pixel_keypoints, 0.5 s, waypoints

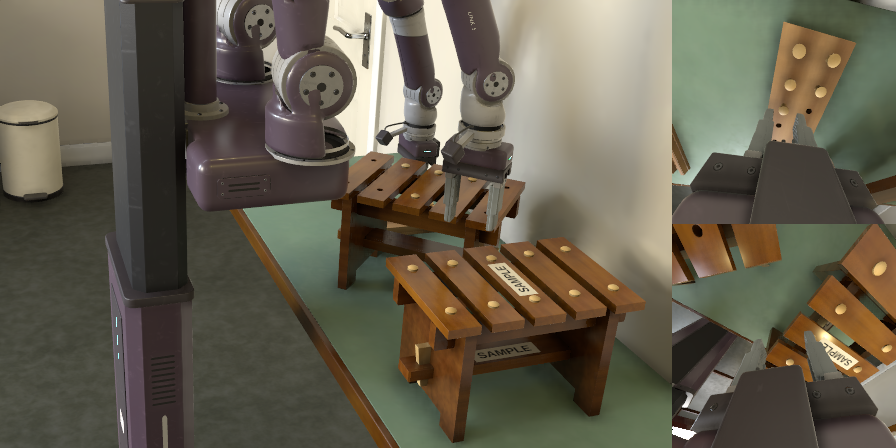R 210 -12 1455, -5 90 43, 91 22 -36, 56. L 166 -72 2015, -6 91 41, 33 41 -85, 30. Base. Camera 842, 5 -91 -42

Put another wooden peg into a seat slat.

R642379500610479500657495500 L580389506580473506571460506 B500500500
